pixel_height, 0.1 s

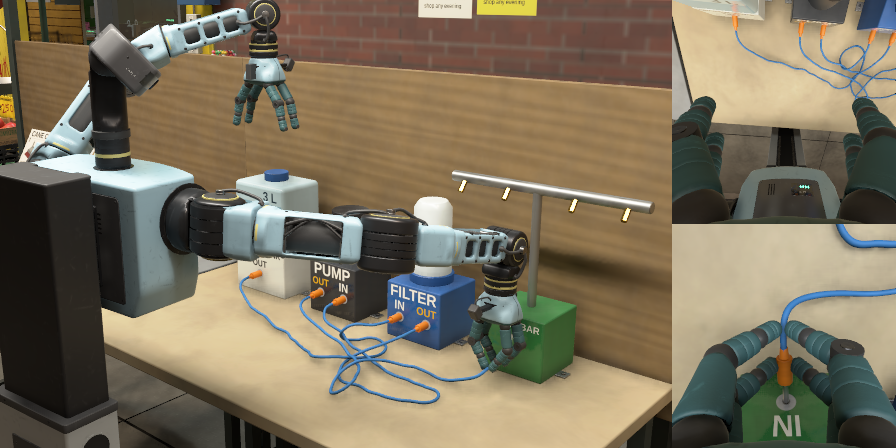R 290 680 1475, -4 100 -5, -74 0 67, 1, tips 19 -9 132, 19 8 132, -19 12 130, -19 -12 130. L -151 279 1807, 0 100 0, 79 0 -61, 112, tips 19 66 131, 19 -66 131, -19 -66 131, -19 66 131. Base. Camera 735, 0 27 96, 100 1 0

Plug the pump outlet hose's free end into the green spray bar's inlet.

R497357056501500497499t500539469i500450447m500455459r500546457 L264120456500500500500 B500500500
